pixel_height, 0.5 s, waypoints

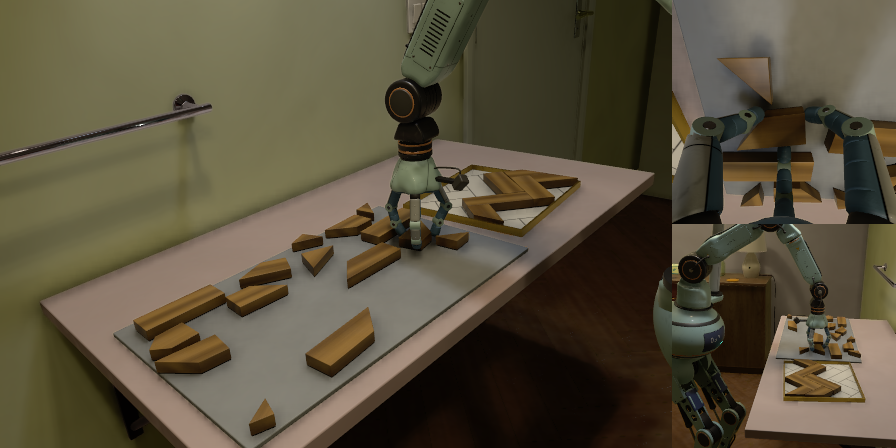R 113 447 946, 0 100 0, -94 0 -33, 52, tips 0 -34 147, 29 17 146, -29 17 147. Base. Camera 478, -4 40 92, 100 9 0

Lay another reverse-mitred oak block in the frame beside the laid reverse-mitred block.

R417220055500503500483t500510497i488493496m512492495
